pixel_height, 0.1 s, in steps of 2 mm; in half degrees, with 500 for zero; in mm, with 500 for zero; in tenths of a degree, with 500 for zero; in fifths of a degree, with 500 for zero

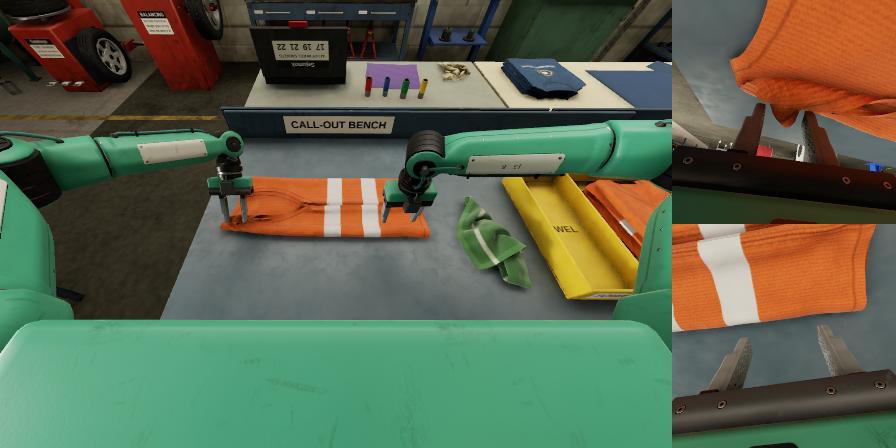R 171 496 354, -1 100 0, 100 1 5, 70. L -301 549 388, -1 78 -63, 99 7 8, 40. Base. Head 0 56. Camera 1399, 0 83 56, 100 0 0

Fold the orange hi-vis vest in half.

R398216452 L234216428504501500500 B500500500
